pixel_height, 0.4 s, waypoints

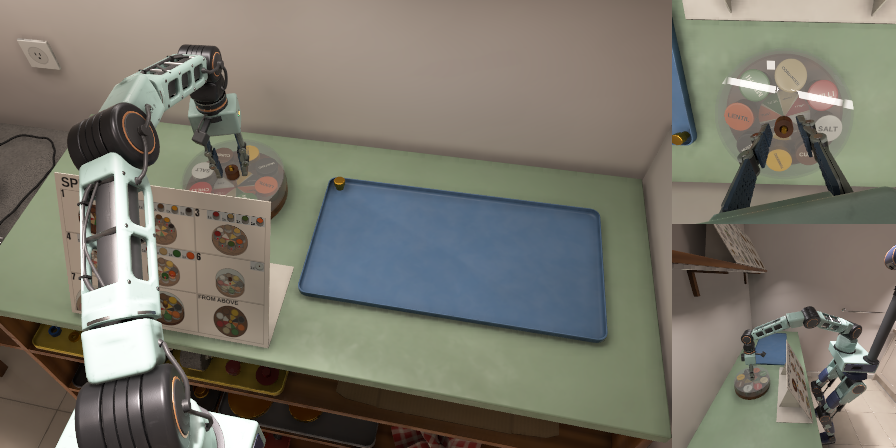R -288 950 913, 1 100 0, -100 1 -7, 44. Base. Camera 1043, -4 79 61, 100 6 0

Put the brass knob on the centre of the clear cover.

R231151139501500500500 B500500500
